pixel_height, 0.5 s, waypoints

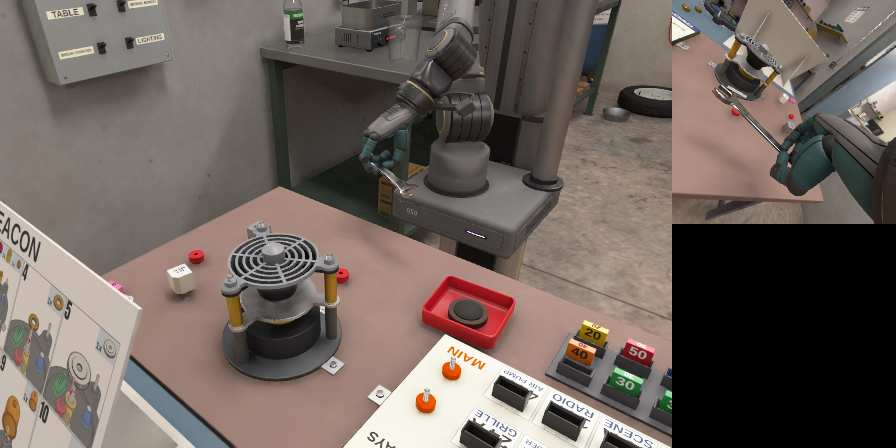R 67 355 742, -11 99 -8, -92 -13 -38, 0, tips 15 33 86, 15 50 94, 4 28 70. Base. Camera 470, -1 52 85, 100 2 0

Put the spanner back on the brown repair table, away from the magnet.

R357203055503447493501t503516490i505478482m500501501 B500500500
